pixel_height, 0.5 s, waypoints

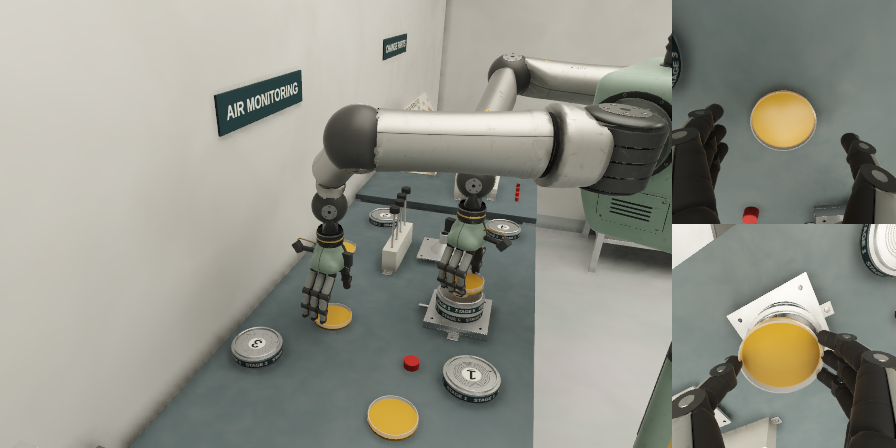R 286 571 908, 0 100 -1, -70 0 -72, 85, tips 0 -55 145, 23 42 147, 0 48 147, -23 43 147. L -16 623 906, 0 100 0, 53 0 85, 124, tips 0 72 144, 23 -70 147, 0 -70 146, -23 -70 147. Base. Camera 681, 0 43 90, 100 1 0

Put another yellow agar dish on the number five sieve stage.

R460284091500500501485t500513500i500495500m500490500r500494500 L330297058500500500501t500500500i500501500m500499500r500500500 B500500500
